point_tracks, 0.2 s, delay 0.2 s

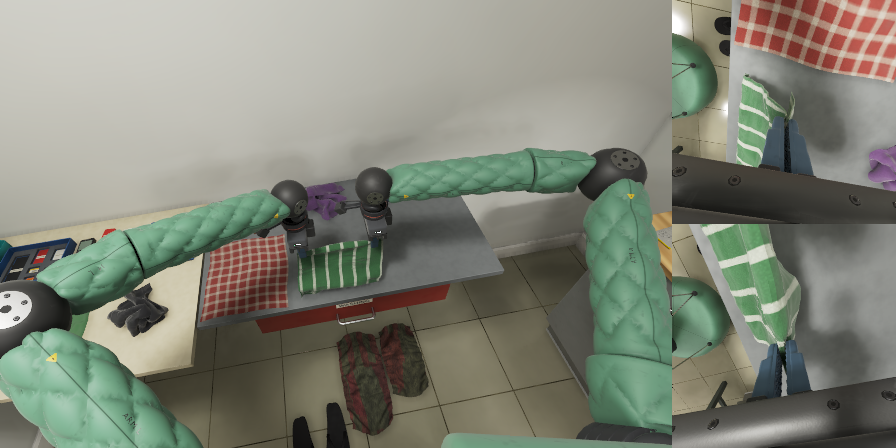R 105 48 957, 8 66 75, -12 -74 66, 7. L -93 78 951, 7 65 75, -13 -74 66, 3. Base. Camera 1645, -7 -65 -75
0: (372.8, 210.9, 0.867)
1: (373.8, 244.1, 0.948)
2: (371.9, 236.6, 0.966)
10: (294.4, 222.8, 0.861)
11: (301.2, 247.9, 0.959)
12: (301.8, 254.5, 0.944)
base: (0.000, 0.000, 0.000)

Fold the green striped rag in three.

0: (370.9, 208.7, 0.899)
1: (371.9, 240.6, 0.981)
2: (370.2, 233.9, 0.997)
10: (295.1, 220.1, 0.893)
11: (301.6, 244.9, 0.990)
12: (302.1, 250.5, 0.977)
